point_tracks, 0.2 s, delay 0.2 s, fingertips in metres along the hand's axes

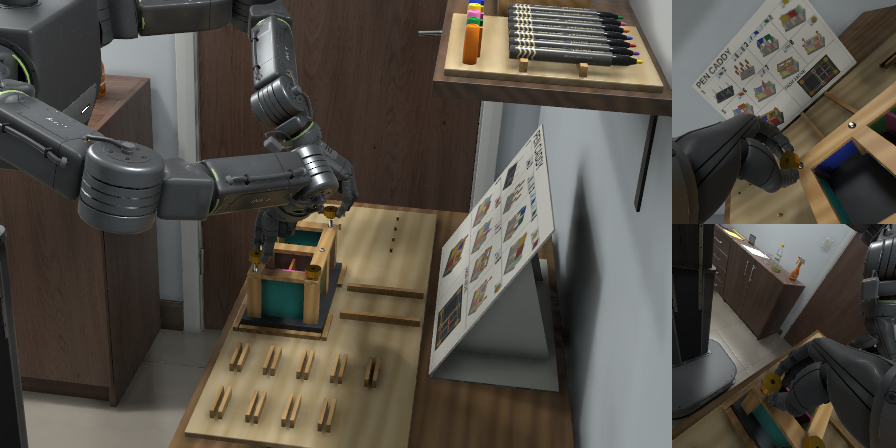R -112 43 1564, -23 88 40, -21 -45 87, 15, tips 13 24 104, 20 54 106, 5 48 104, -8 35 49, -18 34 44. L -9 -26 1711, -4 90 44, -99 -10 11, 18, tips 12 -24 104, 20 -54 105, 5 -54 105, -9 -36 47, -18 -35 43. Base. Camera 868, 4 -90 -44
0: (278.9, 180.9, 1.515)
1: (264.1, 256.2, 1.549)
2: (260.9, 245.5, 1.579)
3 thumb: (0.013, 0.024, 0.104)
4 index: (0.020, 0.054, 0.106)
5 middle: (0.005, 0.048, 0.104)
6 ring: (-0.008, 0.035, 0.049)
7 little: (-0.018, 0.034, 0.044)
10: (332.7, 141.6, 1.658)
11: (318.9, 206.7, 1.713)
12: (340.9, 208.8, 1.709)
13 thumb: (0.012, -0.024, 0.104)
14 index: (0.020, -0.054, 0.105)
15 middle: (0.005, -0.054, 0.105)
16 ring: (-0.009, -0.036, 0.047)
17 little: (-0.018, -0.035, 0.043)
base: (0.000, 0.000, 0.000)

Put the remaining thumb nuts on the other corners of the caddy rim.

0: (279.2, 183.7, 1.518)
1: (263.2, 256.3, 1.558)
2: (261.3, 250.1, 1.575)
3 thumb: (0.015, 0.034, 0.102)
4 index: (0.019, 0.047, 0.104)
5 middle: (0.005, 0.047, 0.104)
6 ring: (-0.009, 0.036, 0.048)
7 little: (-0.018, 0.035, 0.044)
10: (332.5, 144.7, 1.659)
11: (323.8, 210.1, 1.713)
12: (337.1, 211.2, 1.711)
13 thumb: (0.013, -0.040, 0.099)
14 index: (0.019, -0.046, 0.103)
15 middle: (0.005, -0.046, 0.101)
17 little: (-0.018, -0.034, 0.044)
